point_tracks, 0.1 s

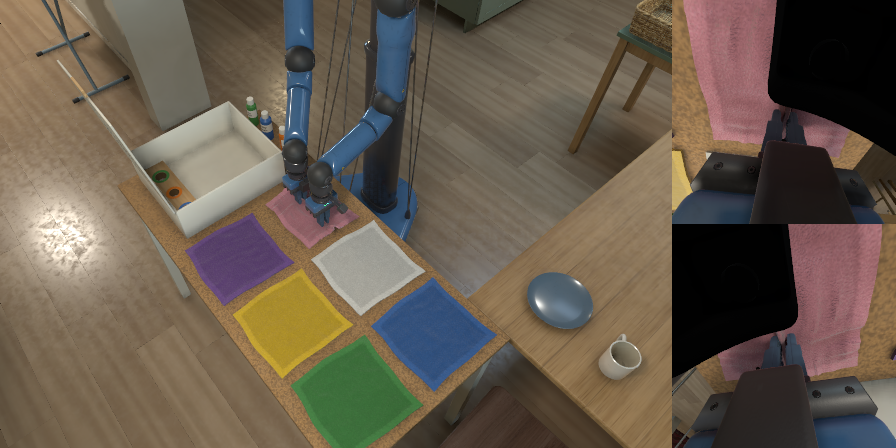R -120 -88 1798, 3 60 80, -78 52 -36, 10. L -43 -12 1740, 2 60 80, 78 -51 36, 10. Base. Camera 1408, -2 -59 -81
0: (296.8, 173.2, 1.701)
1: (303.3, 194.7, 1.803)
2: (296.1, 199.2, 1.792)
10: (320.4, 195.9, 1.644)
11: (325.5, 216.9, 1.746)
12: (318.3, 221.6, 1.735)
base: (0.000, 0.000, 0.000)

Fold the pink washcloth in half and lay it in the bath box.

0: (296.9, 173.5, 1.704)
1: (303.3, 194.9, 1.806)
2: (296.3, 199.3, 1.795)
10: (320.5, 196.4, 1.646)
11: (325.6, 217.3, 1.747)
12: (318.6, 221.9, 1.737)
